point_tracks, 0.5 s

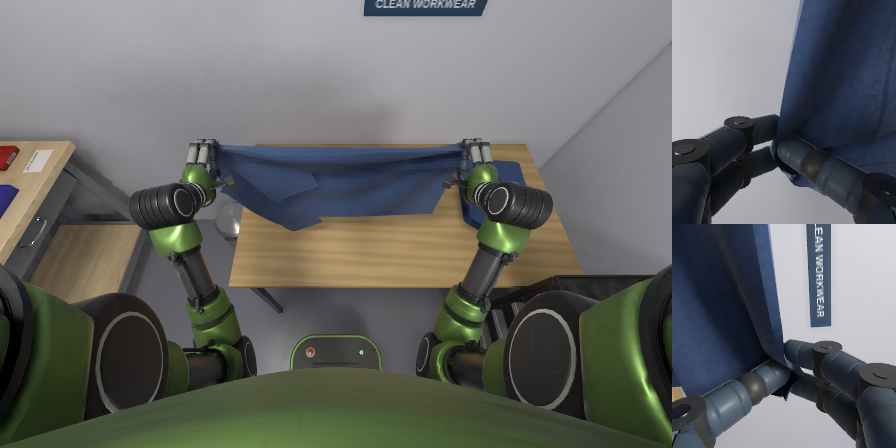R 317 -184 642, 0 -85 53, 0 -53 -85, 0, tips 0 -5 141, 12 7 144, -12 8 145. L -300 -181 641, 0 -85 53, 0 53 85, 0, tips 0 5 140, 12 -9 146, -12 -9 145. Base. Head 0 62. Camera 1003, 0 -47 -88
0: (480.2, 185.5, 0.578)
1: (464.0, 150.4, 0.651)
2: (467.4, 144.0, 0.634)
3: (0.000, -0.005, 0.141)
4: (0.012, 0.007, 0.144)
5: (-0.012, 0.008, 0.145)
10: (197.4, 186.4, 0.577)
11: (212.6, 151.2, 0.649)
12: (209.3, 144.8, 0.632)
13: (0.000, 0.005, 0.140)
14: (0.012, -0.009, 0.146)
15: (-0.012, -0.009, 0.145)
base: (0.000, 0.000, 0.000)
head: (0.000, 1.083)

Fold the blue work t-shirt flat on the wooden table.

0: (476.5, 186.0, 0.596)
1: (460.3, 152.9, 0.671)
2: (463.5, 146.7, 0.654)
3: (0.000, 0.017, 0.127)
4: (0.012, -0.013, 0.134)
5: (-0.012, -0.013, 0.133)
10: (201.4, 187.0, 0.594)
11: (216.3, 153.8, 0.669)
12: (213.3, 147.5, 0.652)
13: (0.000, -0.017, 0.126)
14: (0.012, 0.012, 0.134)
15: (-0.012, 0.013, 0.133)
head: (-0.001, 1.083)
